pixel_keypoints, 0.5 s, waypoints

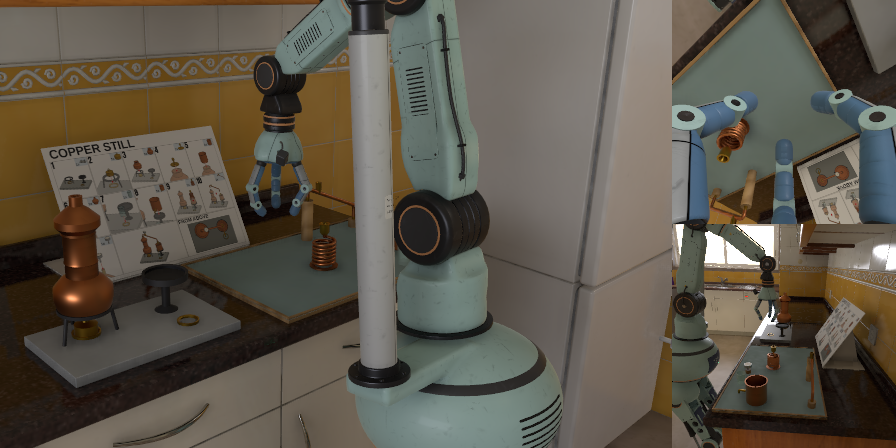R -113 -35 1496, -4 96 29, -93 -14 34, 53, tips 0 -34 147, 30 18 147, -30 17 146. Base. Camera 630, 3 -95 -31

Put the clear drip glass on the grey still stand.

R518408577531497570501485582t500500500i500501500m500500500 B500500500
